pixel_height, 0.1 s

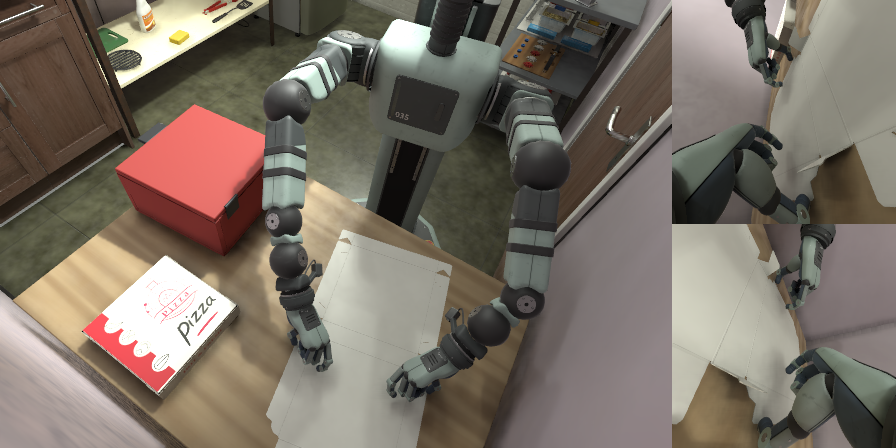R 10 787 249, -16 92 -37, 65 -18 -74, 42, tips 9 1 97, 12 74 97, 5 36 62, -8 34 56. L 205 787 185, -10 91 -41, 96 20 20, 42, tips 9 0 97, 13 -74 97, 5 -37 62, -8 -34 55. Base. Camera 800, 7 81 59, 100 -8 0

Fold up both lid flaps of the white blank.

R308354020499500499495t506506499i500501500m500500500r500500500 L409391021500500501494t507494499i500500500m500500500r500500500 B500500500
